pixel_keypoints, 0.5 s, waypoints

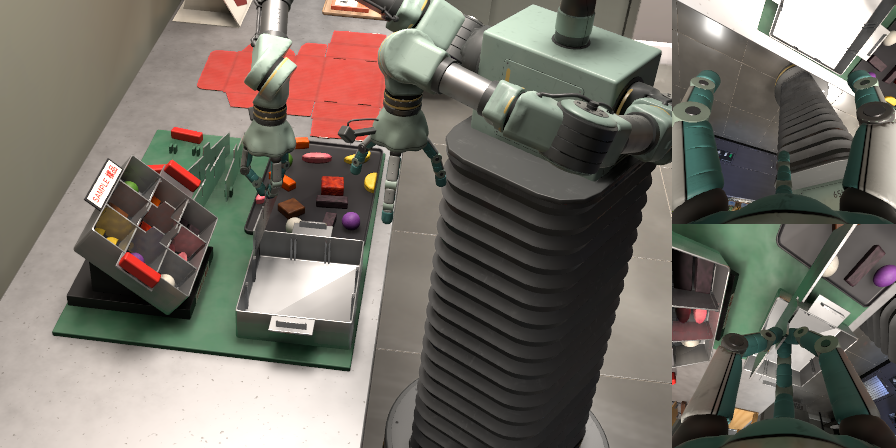R -125 -63 1903, -5 83 56, 99 12 -9, 0, tips 0 -10 146, 5 3 145, -5 3 145. L 96 -60 1676, -4 81 59, -76 -41 51, 142, tips 0 82 147, 71 -41 147, -71 -41 147. Base. Camera 1259, 4 -81 -59

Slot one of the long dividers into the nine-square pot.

R451417457438504457461507456t500521486i474485478m526485478 L563349500520415500597473500 B500500500
